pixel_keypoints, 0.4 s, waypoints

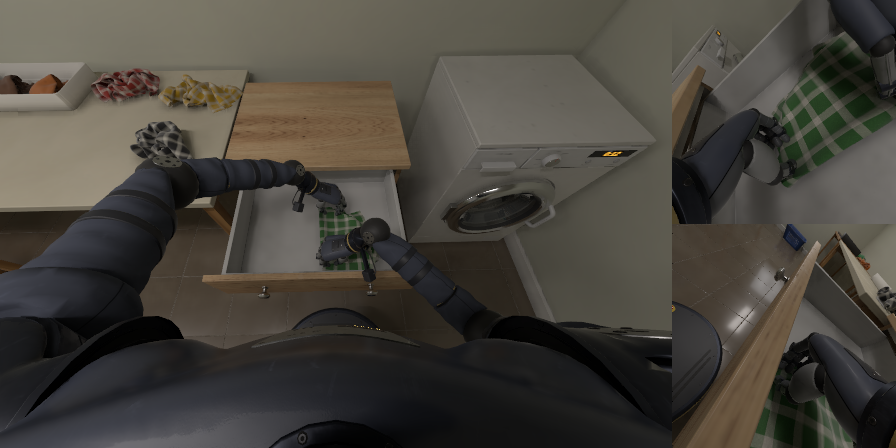R -9 125 718, -1 47 88, -100 0 -1, 11, tips 16 38 122, 21 62 124, 4 65 124, -13 63 122, -27 65 110. L -18 -44 809, 1 47 88, -100 1 0, 28, tips 15 -26 124, 21 -68 125, 4 -69 124, -13 -70 122, -27 -72 110. Base. Head 0 62. Camera 1378, 0 -47 -88

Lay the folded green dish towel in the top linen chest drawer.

R496535501500556500494556500t500501501i500498501m500498501r500497500l500497499 L493451501486481501503480501t500504500i500494501m500496501r500499500l500499500 B500500501 E497500
